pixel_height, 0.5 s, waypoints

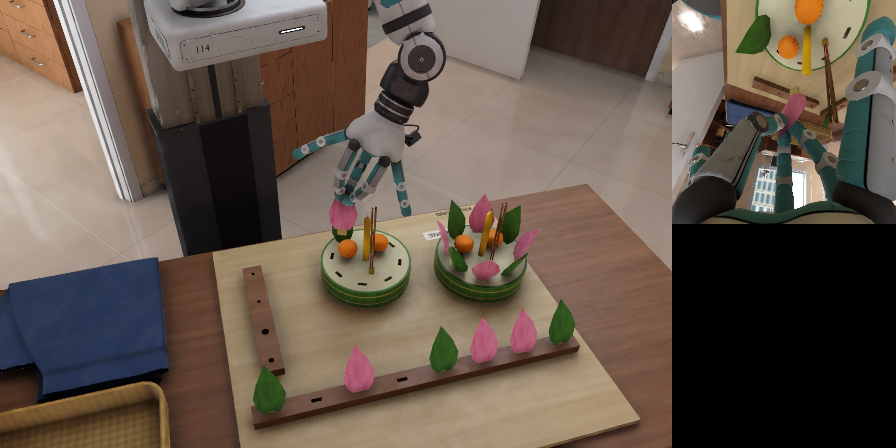R 15 602 753, -45 86 -23, -16 -33 -93, 5, tips 0 -7 147, 108 -35 134, 7 10 147, -7 10 147, -106 -34 135. Base. Camera 818, 0 67 75, 100 1 0

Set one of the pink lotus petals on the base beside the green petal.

R369186166495501499495t500504498i500500500m497496497r503496497l500500500 B500500500
